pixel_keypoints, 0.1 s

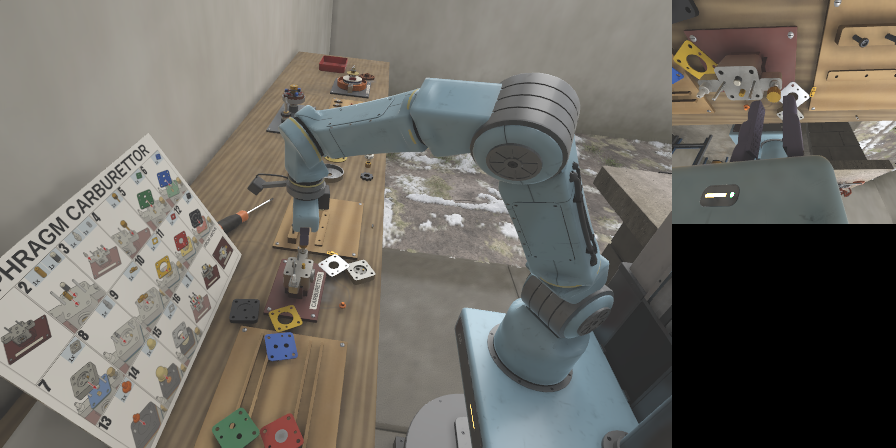R -62 11 757, -8 79 61, -7 -61 79, 23. Camera 579, 8 -79 -60

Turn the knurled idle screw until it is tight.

R467428496470515503460500490
